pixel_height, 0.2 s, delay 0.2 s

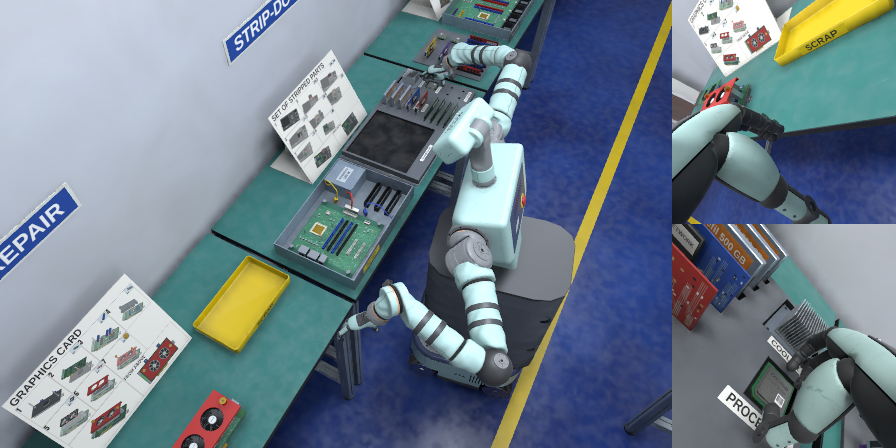R 310 1478 1789, -3 100 2, -87 -3 50, 25, tips 13 13 91, 13 65 91, 5 37 61. L -21 1398 653, 0 100 0, 98 0 18, 81, tips 13 10 103, 18 -89 104, 3 -90 105. Base. Camera 1511, -5 80 59, 100 6 0

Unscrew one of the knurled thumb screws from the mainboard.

R432078061500500500500t500499500i500500500m500500501 L358332113 B500500500
